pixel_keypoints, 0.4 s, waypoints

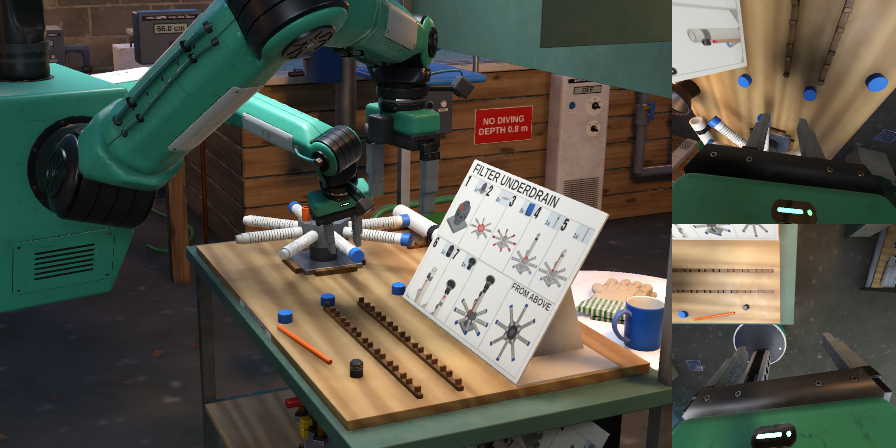R 89 -40 1361, 0 96 28, 53 24 -81, 110. L 16 35 1864, 8 79 61, -93 27 -23, 40. Base. Camera 698, -1 -96 -28

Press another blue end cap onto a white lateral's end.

R565326500 L474453522466551489498544485 B500500500
